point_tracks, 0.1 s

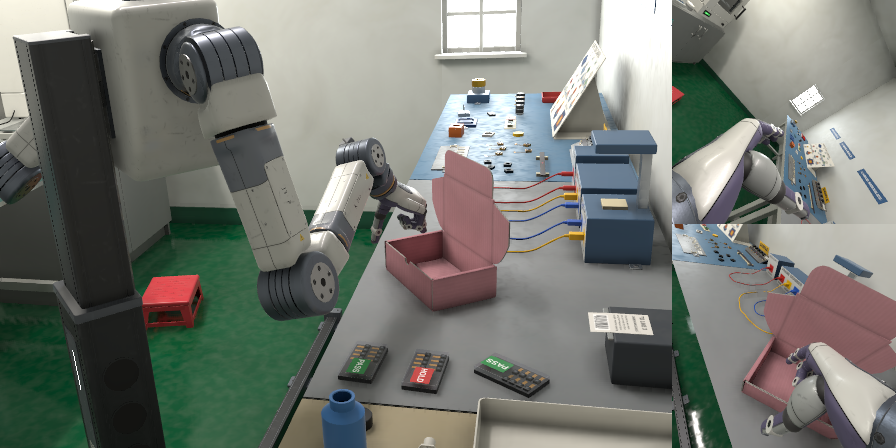R 127 17 1502, -5 82 57, 93 -18 33, 62, tips 15 -5 124, 15 102 125, 6 43 75, -10 40 66, -21 39 60. L -335 -353 1813, 97 -14 20, 23 25 -94, 96, tips 15 12 123, 21 -106 124, 4 -106 125, -13 -107 122, -28 -104 102. Base. Camera 657, -6 -93 -35
0: (404.1, 180.7, 1.433)
1: (379.7, 235.4, 1.488)
2: (416.4, 227.9, 1.516)
3: (0.015, -0.005, 0.124)
4: (0.015, 0.102, 0.125)
5: (0.006, 0.043, 0.075)
6: (-0.010, 0.040, 0.066)
7: (-0.021, 0.039, 0.060)
10: (146.4, 82.6, 1.789)
11: (198.3, 79.0, 1.758)
12: (195.5, 75.8, 1.867)
13: (0.015, 0.012, 0.123)
14: (0.021, -0.106, 0.124)
15: (0.004, -0.106, 0.125)
16: (-0.013, -0.107, 0.122)
17: (-0.028, -0.104, 0.102)
base: (0.000, 0.000, 0.000)

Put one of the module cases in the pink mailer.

0: (414.9, 186.2, 1.396)
1: (389.5, 240.6, 1.454)
2: (423.4, 233.0, 1.481)
3: (0.015, -0.001, 0.125)
4: (0.015, 0.095, 0.127)
5: (0.006, 0.043, 0.074)
6: (-0.010, 0.041, 0.066)
7: (-0.020, 0.039, 0.060)
10: (146.4, 82.5, 1.788)
11: (198.3, 78.9, 1.758)
12: (195.5, 75.7, 1.867)
